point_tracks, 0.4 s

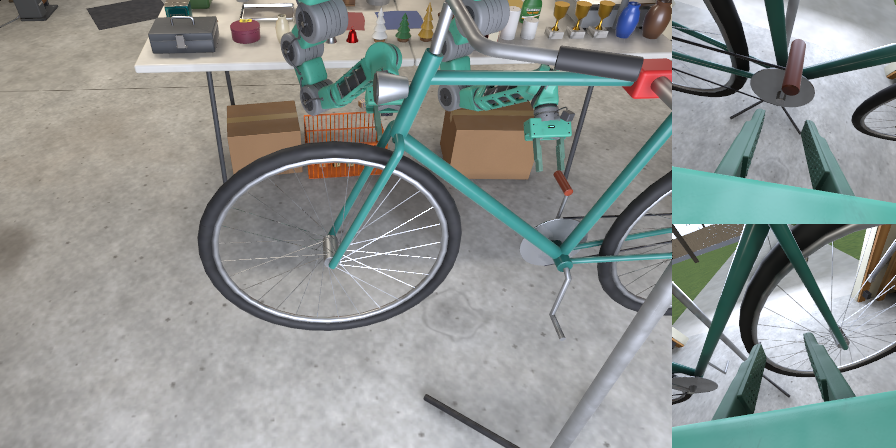R 138 -212 1282, 5 92 -39, -100 4 -4, 50. L 575 -144 1401, 4 100 -7, -100 4 -4, 48. Base. Camera 1700, 0 -73 -69
0: (386.8, 96.2, 1.329)
1: (405.4, 136.0, 1.283)
2: (377.1, 136.9, 1.280)
10: (546.2, 125.4, 1.409)
11: (536.8, 169.9, 1.400)
12: (561.6, 169.0, 1.403)
base: (0.000, 0.000, 0.000)

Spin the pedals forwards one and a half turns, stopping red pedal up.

0: (386.8, 96.2, 1.328)
1: (405.3, 135.9, 1.283)
2: (377.1, 136.9, 1.280)
10: (540.3, 110.4, 1.442)
11: (530.9, 153.7, 1.433)
12: (555.2, 152.9, 1.436)
